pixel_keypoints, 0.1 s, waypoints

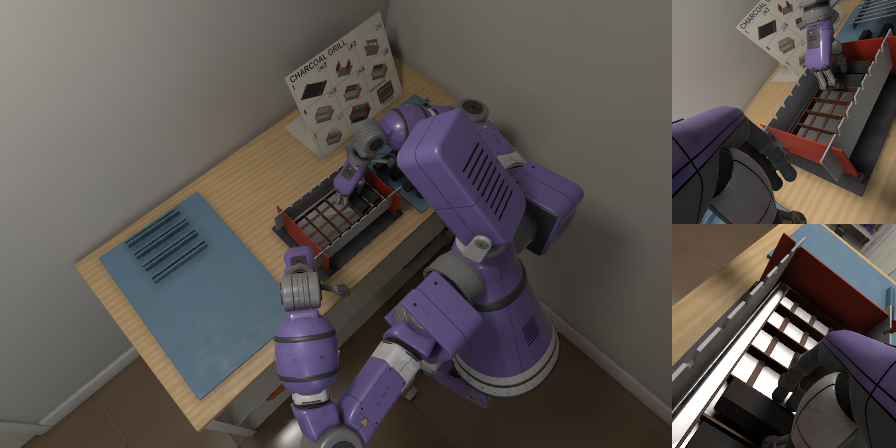R 51 -85 1312, 13 33 93, -72 68 -14, 31, tips 15 25 124, 24 71 125, 7 71 125, -10 42 58. L -68 121 1028, -1 46 89, 16 88 -45, 28, tips 15 -25 125, 23 -68 126, 6 -68 126, -10 -40 66. Base. Camera 1222, 1 -46 -89

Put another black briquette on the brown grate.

R512431500521449499511463500t500503500i500497500m500497500r500498508 L467544500471590499469558502t500501500i500500500m500501500r500500500 B500500500
